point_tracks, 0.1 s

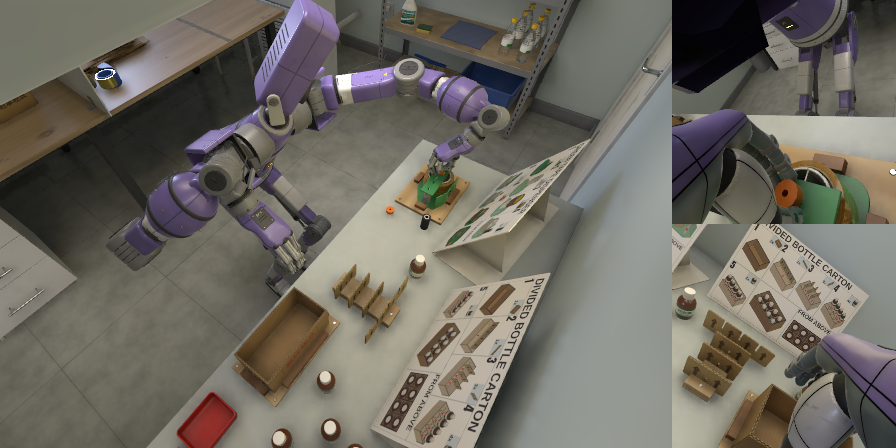R -126 57 827, 3 59 81, 80 47 -38, 96, tips 15 -12 123, 21 106 124, 4 106 125, -13 107 122. L 339 -175 1157, 4 59 81, 99 -16 7, 22, tips 15 -27 124, 24 -64 125, 6 -65 126, -10 -40 66. Base. Camera 935, -3 -59 -81
0: (271.0, 216.3, 0.730)
1: (261.9, 235.7, 0.849)
2: (299.4, 260.8, 0.805)
3: (0.015, -0.012, 0.123)
4: (0.021, 0.106, 0.124)
5: (0.004, 0.106, 0.125)
6: (-0.013, 0.107, 0.122)
10: (448.7, 139.6, 1.060)
11: (446.9, 167.5, 1.158)
12: (434.2, 169.4, 1.155)
13: (0.015, -0.027, 0.124)
14: (0.024, -0.064, 0.125)
15: (0.006, -0.065, 0.126)
16: (-0.010, -0.040, 0.066)
base: (0.000, 0.000, 0.000)

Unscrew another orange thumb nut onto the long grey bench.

0: (271.0, 216.0, 0.730)
1: (262.0, 235.4, 0.849)
2: (299.5, 260.5, 0.805)
10: (448.7, 139.4, 1.060)
11: (443.0, 166.4, 1.162)
12: (437.8, 170.1, 1.153)
13: (0.017, -0.046, 0.118)
14: (0.023, -0.056, 0.122)
15: (0.006, -0.056, 0.122)
16: (-0.010, -0.040, 0.063)
